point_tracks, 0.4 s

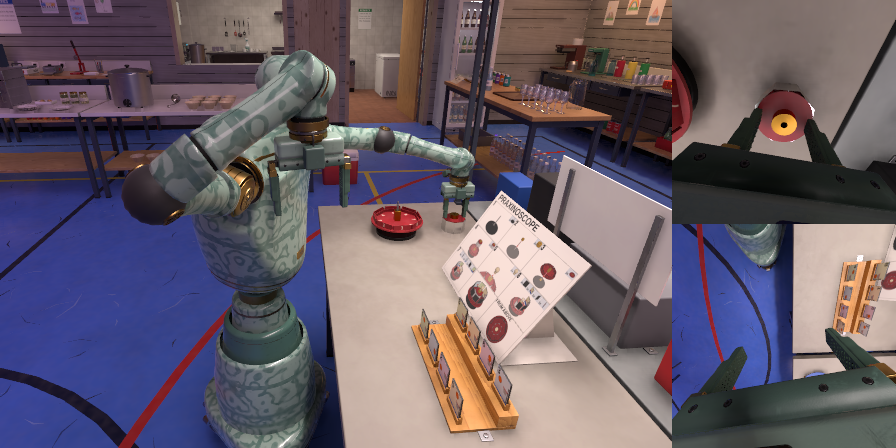R -44 -36 747, 1 90 44, 96 -13 25, 110. L 445 -37 1569, 0 90 43, 100 -4 7, 60. Base. Camera 715, 0 -90 -44
0: (307.5, 136.3, 0.695)
1: (274.1, 207.3, 0.731)
2: (344.9, 198.4, 0.763)
10: (457.4, 182.9, 1.517)
11: (463.8, 212.7, 1.572)
12: (443.1, 213.4, 1.566)
base: (0.000, 0.000, 0.000)

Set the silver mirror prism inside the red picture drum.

0: (307.4, 136.4, 0.695)
1: (274.0, 207.4, 0.731)
2: (344.8, 198.5, 0.763)
10: (457.3, 182.7, 1.517)
11: (458.6, 212.7, 1.570)
12: (448.2, 213.0, 1.567)
